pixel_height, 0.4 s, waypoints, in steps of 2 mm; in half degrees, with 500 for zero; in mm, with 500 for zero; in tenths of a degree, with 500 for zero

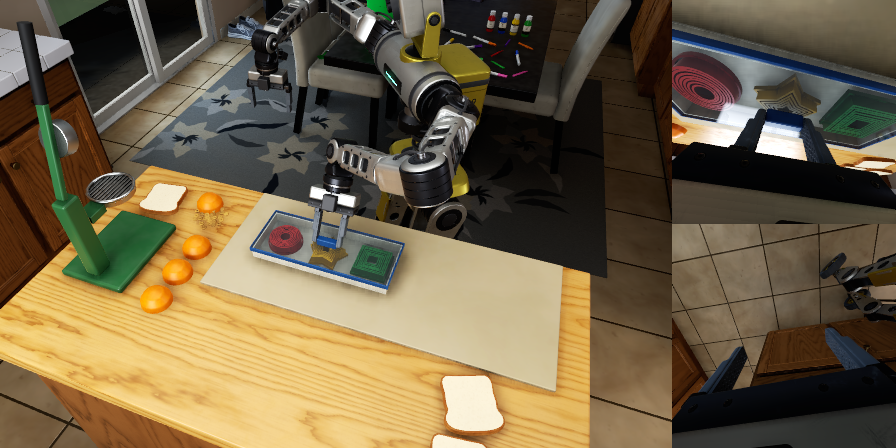R -210 820 1393, 0 100 0, 96 0 -28, 110. L -25 842 821, -17 86 -47, 93 -1 -35, 50. Base. Camera 1843, 0 69 72, 100 1 0

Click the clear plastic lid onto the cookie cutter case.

R270105511 L327240497500500500490 B500500500
